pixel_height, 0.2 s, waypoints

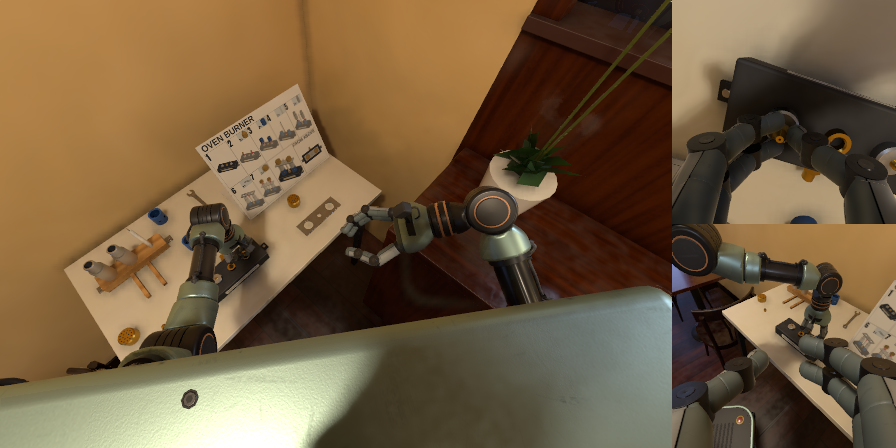R 31 472 224, -89 46 -1, -8 -11 99, 24, tips 0 -21 145, 12 20 146, -12 20 146. L -297 804 338, 2 100 4, -47 5 -88, 1, tips 0 10 145, 12 -8 146, -12 -8 146. Base. Head -8 61. Camera 874, 0 88 48, 100 0 0

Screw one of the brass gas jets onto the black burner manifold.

R351239401500500500499t500500500i500500500m500500500 L241251069500562500499t500492497i500506497m500504498 B500500500
